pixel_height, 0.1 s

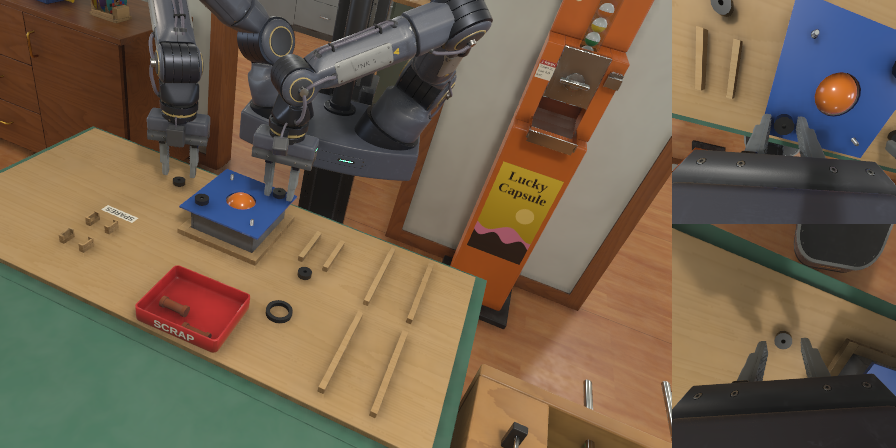R -218 583 898, 0 100 0, 100 0 6, 43. L -9 544 817, 0 100 0, -98 0 17, 33. Base. Camera 634, 11 59 80, 98 -18 0

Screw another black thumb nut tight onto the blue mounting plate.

R178168051 L279190091500442500500
